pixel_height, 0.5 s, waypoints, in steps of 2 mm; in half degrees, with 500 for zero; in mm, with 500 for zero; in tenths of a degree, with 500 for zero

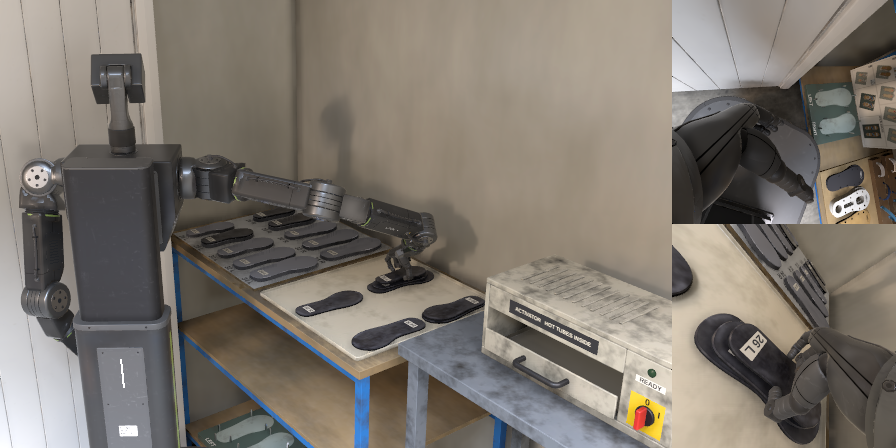R 178 943 2052, 9 99 9, -57 -2 82, 27, tips 14 12 91, 13 67 91, 5 37 53, -8 34 48, -18 34 43. L -542 1334 2049, 88 48 0, 41 -75 -52, 81, tips 13 10 103, 18 -89 104, 3 -90 105, -10 -90 102, -24 -88 86. Base. Camera 1804, 0 36 93, 100 0 0

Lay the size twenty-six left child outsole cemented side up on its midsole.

R390259449500500500485t500512497i502488497m500500500r500500500l500500500 L150396235500500500500t500500500r500500500l500500500 B500500500
